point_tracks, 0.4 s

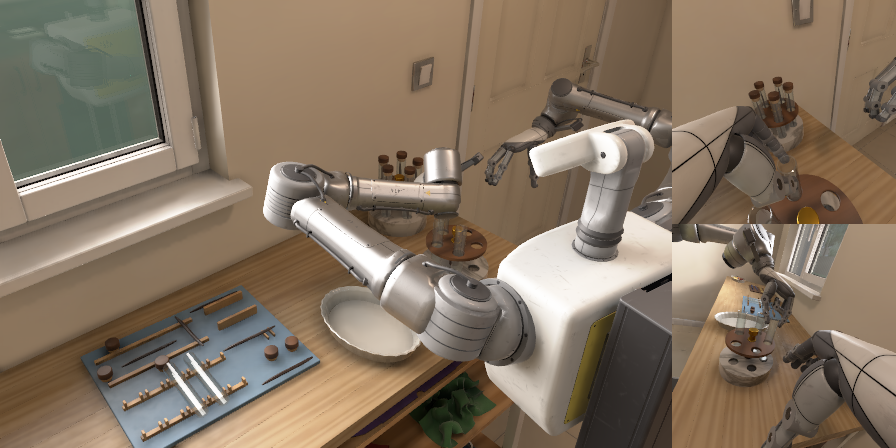R 466 -109 1602, -11 97 20, -97 -6 -23, 104, tips 9 -10 133, 25 112 135, 6 113 135, -11 113 131. L 263 -44 1502, 38 65 65, 47 47 -75, 10, tips 16 -32 134, 16 -68 136, 7 -49 68, -11 -47 60. Base. Camera 1799, -1 -84 -54
0: (521.9, 134.7, 1.577)
1: (535.3, 182.7, 1.616)
2: (492.4, 179.1, 1.587)
3: (0.009, -0.010, 0.133)
4: (0.025, 0.112, 0.135)
5: (0.006, 0.113, 0.135)
6: (-0.011, 0.113, 0.131)
10: (428.8, 170.2, 1.424)
11: (446.6, 207.8, 1.491)
12: (439.2, 202.3, 1.514)
13: (0.016, -0.032, 0.134)
14: (0.016, -0.068, 0.136)
15: (0.007, -0.049, 0.068)
16: (-0.011, -0.047, 0.060)
base: (0.000, 0.000, 0.000)

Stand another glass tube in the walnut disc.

0: (521.9, 134.7, 1.577)
1: (535.4, 182.7, 1.616)
2: (492.4, 179.1, 1.587)
5: (0.007, 0.113, 0.135)
10: (428.6, 172.7, 1.427)
11: (445.1, 209.2, 1.498)
12: (440.1, 205.5, 1.513)
13: (0.025, -0.062, 0.122)
14: (0.022, -0.039, 0.123)
15: (0.007, -0.048, 0.069)
